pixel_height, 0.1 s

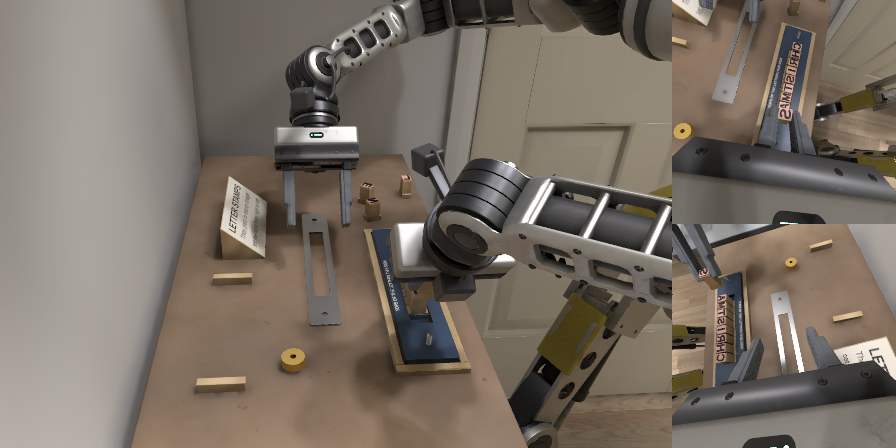R -14 397 677, 6 71 -70, -100 0 -9, 60. L 110 391 538, -6 78 62, 99 0 10, 17. Base. Camera 468, 1 51 86, 100 -2 0

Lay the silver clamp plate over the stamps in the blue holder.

R318217071 L426278076500502500497 B500500500
